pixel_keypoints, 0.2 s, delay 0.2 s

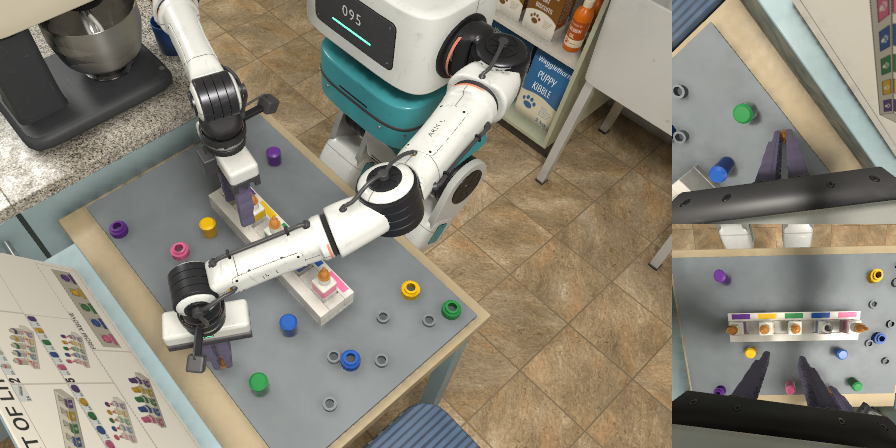R -169 -31 1046, -1 57 82, 52 71 -48, 52. L -198 236 1037, 0 57 82, -98 16 -11, 9. Base. Camera 1019, 1 -57 -82

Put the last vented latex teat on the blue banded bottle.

R386407505386452504404494505 L373650487380696489391694488 B500500500
